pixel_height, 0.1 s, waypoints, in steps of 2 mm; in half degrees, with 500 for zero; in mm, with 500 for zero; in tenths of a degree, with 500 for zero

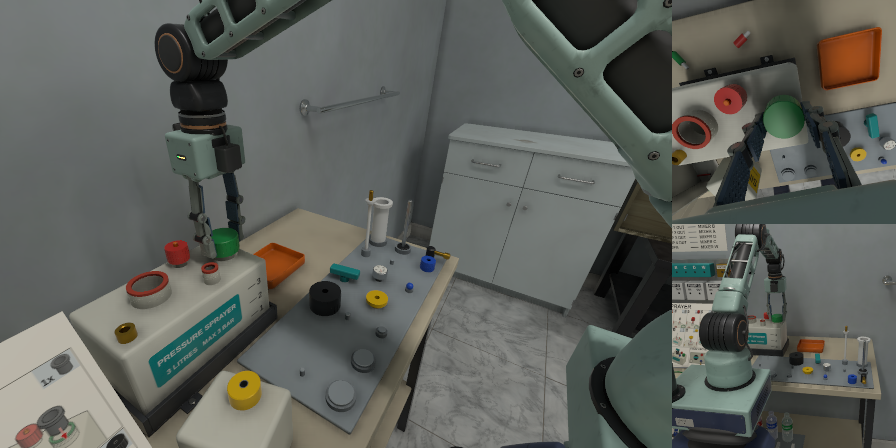R -188 291 484, 0 100 0, 47 0 89, 52. Base. Camera 1232, 2 47 88, 100 -3 0

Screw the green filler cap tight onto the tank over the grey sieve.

R221235470500602500489 B500500500
